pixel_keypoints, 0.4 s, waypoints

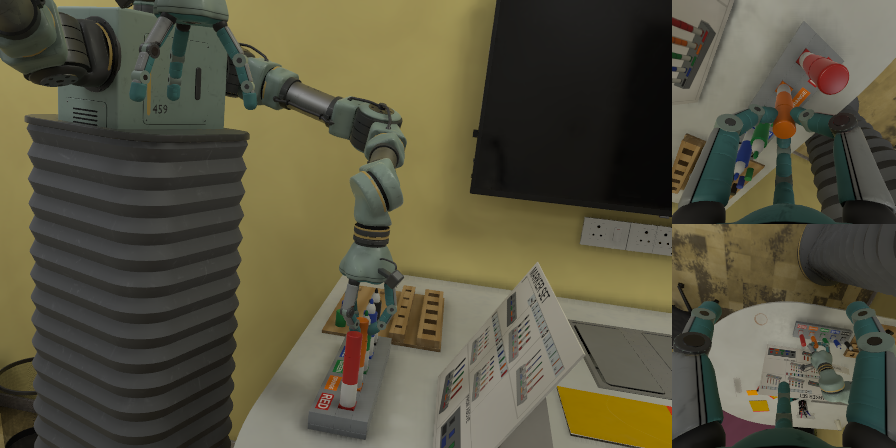R -195 -172 776, -9 97 21, 52 -14 84, 142, tips 0 -82 147, 71 41 147, -71 41 147. L 44 176 1013, -9 97 22, -58 12 -81, 18, tips 0 17 145, 14 -8 145, -15 -9 145. Base. Camera 534, 9 -97 -21

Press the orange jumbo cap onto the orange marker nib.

R357163498304301499395310499 L530557502520658509527654498t500476486i470517478m530517478 B500500500
